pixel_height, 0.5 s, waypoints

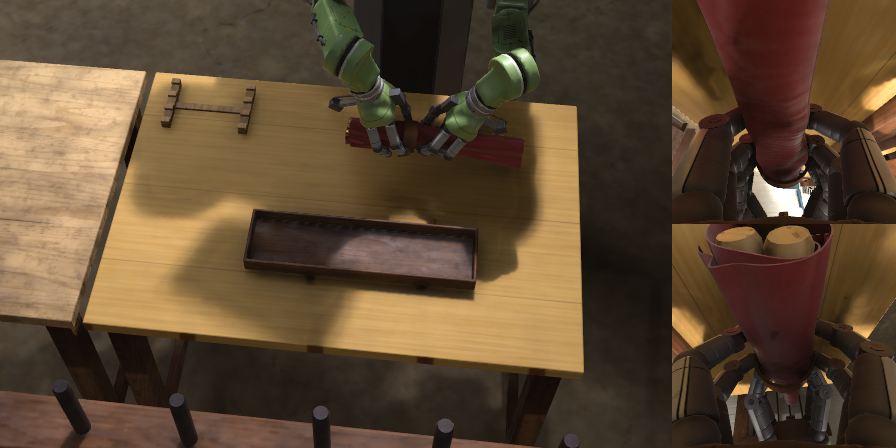R 106 1503 1236, 38 92 5, 11 -10 99, 53, tips 18 -34 147, 18 35 146, -18 36 147, -18 -36 147. L 168 1525 1230, -54 84 5, -9 -1 -100, 3, tips 18 9 142, 18 -10 143, -18 -18 145, -18 14 144. Base. Camera 1589, -1 83 56, 100 1 0

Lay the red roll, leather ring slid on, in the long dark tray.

R396134085500500500535t500482500i500518500m500484497r500516497 L427144064500500500497t500481490i500529482m500537479r500465480 B500500500
